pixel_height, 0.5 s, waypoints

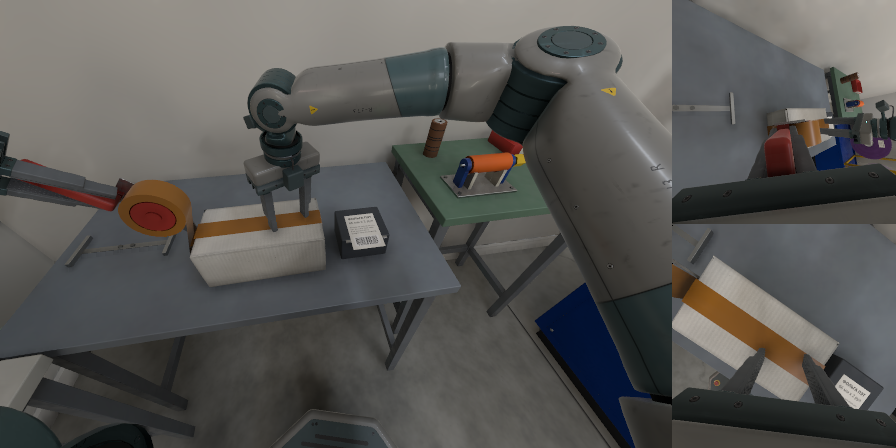R -106 376 405, -8 99 11, 80 0 59, 69. L -429 281 357, 62 67 40, 69 -71 14, 22. Base. Camera 503, 0 70 72, 100 0 0

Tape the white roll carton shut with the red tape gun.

R288218124500500501501 L115189236498500511479 B500500500
